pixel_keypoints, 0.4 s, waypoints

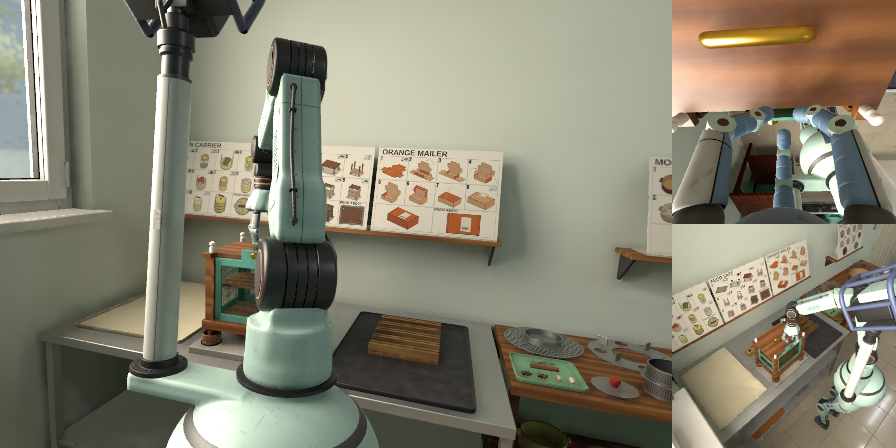R -199 55 1092, -6 99 10, 68 12 -72, 26, tips 0 -22 147, 18 10 147, -17 10 147. Base. Camera 533, 5 -99 -14

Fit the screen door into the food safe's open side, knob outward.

R423427464415494469427497459t500495500i506504500m493504500 B500499500
